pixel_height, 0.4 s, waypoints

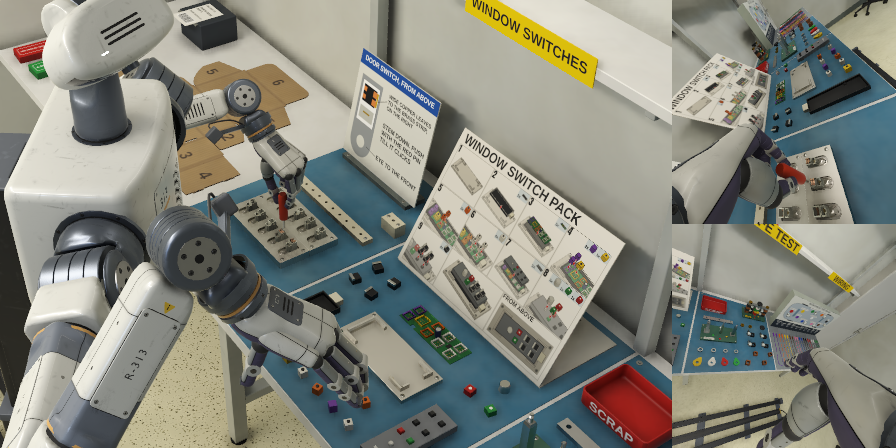R -36 847 783, 0 100 0, 100 0 -5, 96, tips 15 -12 123, 21 106 124, 4 106 125, -13 107 122, -28 104 102. L -104 1284 1667, 4 100 -3, -79 5 62, 5, tips 16 -32 124, 16 -59 125, 7 -45 63, -11 -43 56, -22 -42 51. Base. Camera 1392, 0 63 78, 100 0 0

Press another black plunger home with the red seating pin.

R301378546 L281199113500500500495t503474490i505525488m500500500r500500500l500500500 B500500500
